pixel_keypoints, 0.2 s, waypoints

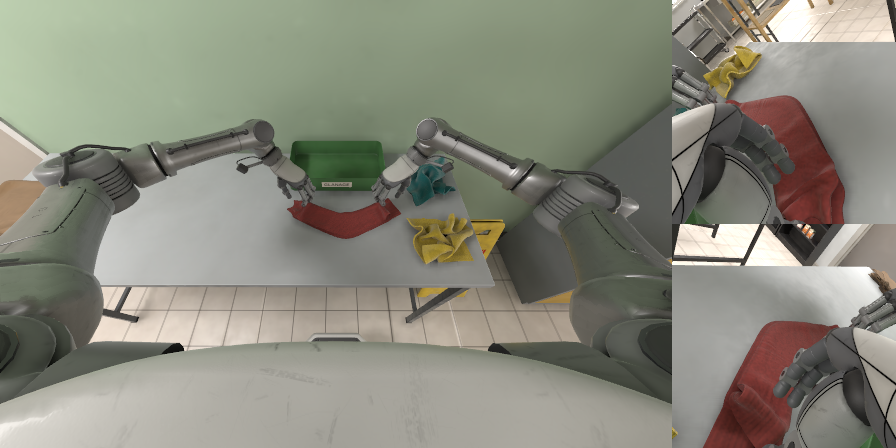R 184 -87 759, 1 53 85, -92 33 -20, 44, tips 14 21 134, 25 81 135, 6 81 135, -11 81 131. L -134 -86 758, 0 53 85, -92 -32 20, 44, tips 14 -20 134, 25 -81 135, 6 -80 135, -11 -81 131. Base. Head 0 57. Camera 1455, 0 -54 -84

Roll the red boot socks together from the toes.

R562416481561452482547459484t500500500i500500500m500500500r500500500 L453418480451453483467461482t500500500m500500500r500500500 E500500
